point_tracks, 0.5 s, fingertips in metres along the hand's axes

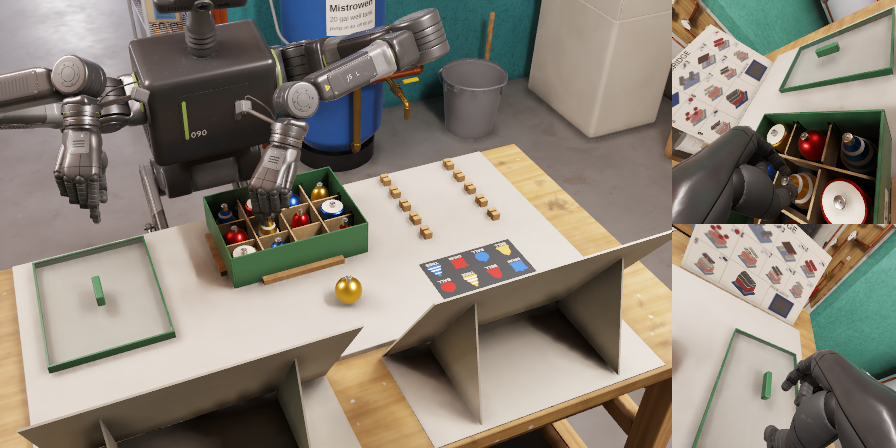R -412 -31 1355, 2 81 59, 6 59 -80, 29, tips 15 17 124, 15 77 125, 6 43 74, -10 40 66, -21 39 59. L -129 -16 1460, 0 81 59, 39 -54 74, 2, tips 15 -36 124, 16 -61 125, 7 -45 62, -10 -42 56, -22 -42 51. Base. Camera 1852, -1 -78 -63
0: (84.4, 146.0, 1.284)
1: (101.2, 197.6, 1.375)
2: (96.0, 213.5, 1.336)
3 thumb: (0.015, 0.017, 0.124)
4 index: (0.015, 0.077, 0.125)
5 middle: (0.006, 0.043, 0.074)
6 ring: (-0.010, 0.040, 0.066)
7 little: (-0.021, 0.039, 0.059)
10: (263.4, 160.1, 1.390)
11: (269.3, 211.6, 1.469)
12: (264.0, 217.8, 1.452)
13 thumb: (0.015, -0.036, 0.124)
14 index: (0.016, -0.061, 0.125)
15 middle: (0.007, -0.045, 0.062)
16 ring: (-0.010, -0.042, 0.056)
17 little: (-0.022, -0.042, 0.051)
base: (0.000, 0.000, 0.000)

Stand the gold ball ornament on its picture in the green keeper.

0: (87.6, 146.1, 1.285)
1: (104.1, 197.8, 1.375)
2: (98.7, 213.7, 1.336)
3 thumb: (0.015, 0.016, 0.124)
5 middle: (0.006, 0.043, 0.075)
7 little: (-0.021, 0.039, 0.060)
10: (263.8, 146.5, 1.374)
11: (270.9, 197.7, 1.457)
12: (262.5, 207.7, 1.430)
13 thumb: (0.015, -0.025, 0.124)
14 index: (0.015, -0.070, 0.125)
15 middle: (0.007, -0.044, 0.068)
16 ring: (-0.010, -0.040, 0.062)
17 little: (-0.021, -0.040, 0.056)
